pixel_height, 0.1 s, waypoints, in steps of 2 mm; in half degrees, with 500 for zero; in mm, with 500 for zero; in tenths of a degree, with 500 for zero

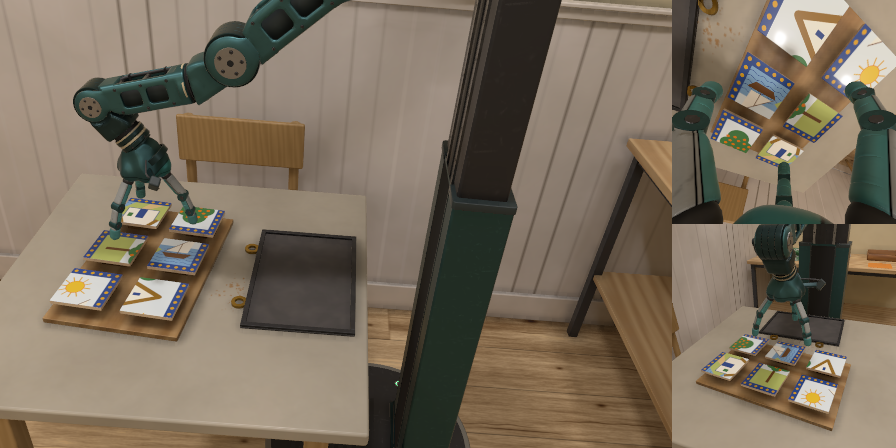R -318 695 1017, 0 100 0, -100 0 7, 148, tips 0 -84 153, 73 42 153, -73 42 153. Base. Camera 1599, 4 56 83, 100 -7 0

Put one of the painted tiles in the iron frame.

R148213452500500500500 B501500500
